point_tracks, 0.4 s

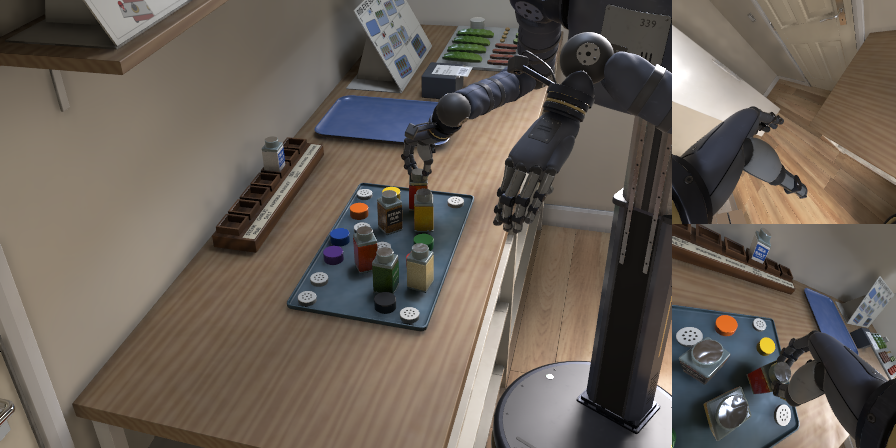R 198 -123 1846, 7 84 54, -54 -43 73, 28, tips 15 26 124, 23 70 125, 6 69 125, -10 40 62, -21 40 55. L 281 -31 1149, 7 84 54, 71 -42 56, 96, tips 15 12 123, 21 -106 124, 4 -106 125, -13 -107 122, -28 -104 102. Base. Camera 1882, -7 -84 -54
0: (417.6, 125.9, 1.781)
1: (424.3, 175.3, 1.829)
2: (411.9, 167.7, 1.864)
3: (0.015, 0.026, 0.124)
4: (0.023, 0.070, 0.125)
5: (0.006, 0.069, 0.125)
6: (-0.010, 0.040, 0.062)
7: (-0.021, 0.040, 0.055)
10: (530.2, 128.9, 1.084)
11: (546.4, 186.5, 1.181)
12: (501.3, 218.3, 1.117)
13: (0.015, 0.012, 0.123)
14: (0.021, -0.106, 0.124)
15: (0.004, -0.106, 0.125)
16: (-0.013, -0.107, 0.122)
17: (-0.028, -0.104, 0.102)
base: (0.000, 0.000, 0.000)

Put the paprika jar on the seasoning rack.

0: (417.7, 110.0, 1.759)
1: (422.6, 159.2, 1.812)
2: (413.8, 154.0, 1.837)
3: (0.016, 0.040, 0.121)
4: (0.022, 0.062, 0.123)
5: (0.006, 0.062, 0.123)
6: (-0.010, 0.041, 0.057)
7: (-0.021, 0.041, 0.052)
10: (530.5, 129.0, 1.084)
11: (546.6, 186.6, 1.181)
12: (501.5, 218.3, 1.116)
